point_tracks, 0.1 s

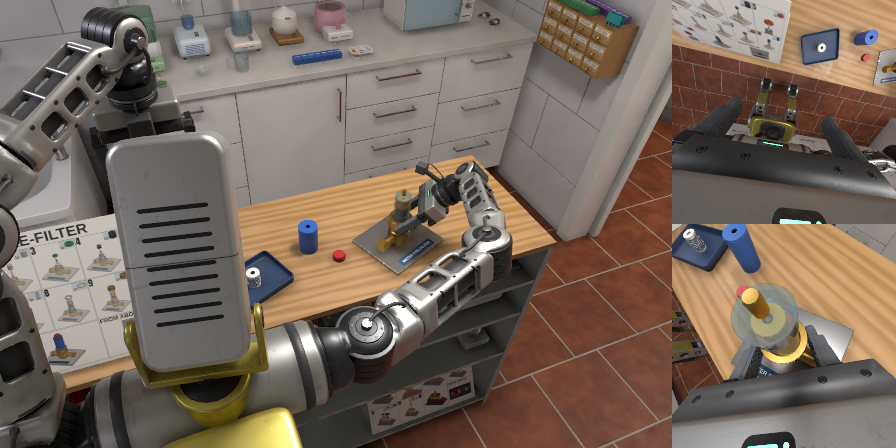R 165 -10 1255, -68 45 57, 15 -68 72, 59. L -277 -83 768, -1 73 69, 94 -23 26, 110. Base. Camera 931, 1 -73 -68
0: (438.8, 195.7, 1.187)
1: (399.6, 229.6, 1.227)
2: (401.4, 208.6, 1.284)
10: (133.5, 98.8, 0.685)
11: (197.1, 160.5, 0.784)
12: (109.9, 177.9, 0.751)
base: (0.000, 0.000, 0.000)

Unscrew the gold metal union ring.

0: (439.3, 195.1, 1.189)
1: (400.5, 228.7, 1.230)
2: (401.5, 209.3, 1.282)
10: (134.0, 98.8, 0.685)
11: (197.5, 160.5, 0.784)
12: (110.3, 177.8, 0.751)
